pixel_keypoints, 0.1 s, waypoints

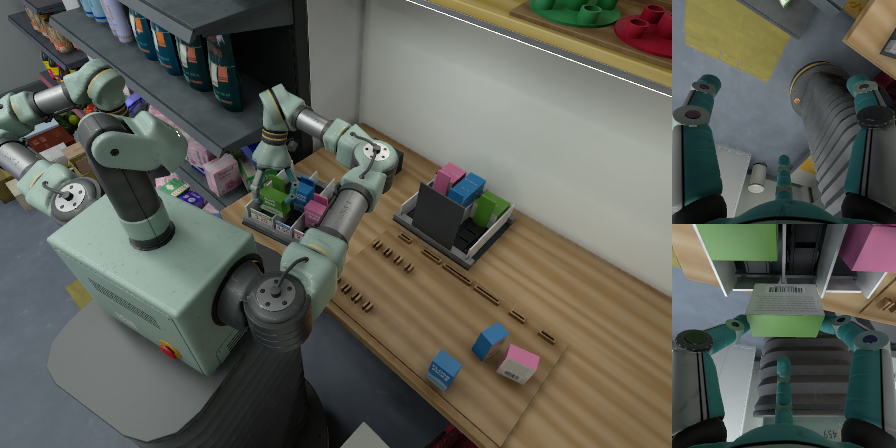R -175 -72 1085, -18 85 50, 52 51 -68, 71, tips 0 -48 147, 42 26 147, -28 16 145. L -510 -152 1091, 0 66 75, 97 -17 15, 142, tips 0 82 147, 71 -41 147, -71 -41 147. Base. Camera 929, 1 -66 -75

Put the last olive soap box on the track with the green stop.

R425383525416438518428458530t500511499i490486498m500500500 L286354500t500500500 B500500500
